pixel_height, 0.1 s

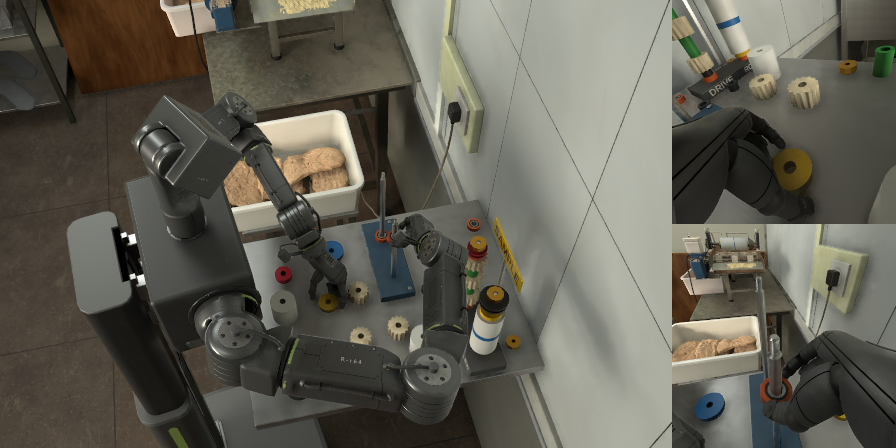R 74 1294 899, -59 78 23, 36 0 93, 13, tips 14 22 104, 14 58 105, 5 38 53, -9 36 47, -19 35 42. L -79 1461 845, -14 91 -38, -93 0 35, 38, tips 12 -5 105, 13 -73 105, 5 -37 62, -8 -34 55, -18 -33 50. Base. Camera 1476, -3 81 59, 100 4 0

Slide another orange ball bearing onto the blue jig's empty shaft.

R395253116500500500488t501533485i504467484m500500501r500500500l500500500 L327299015500500500501i500500500m500500500l500500500
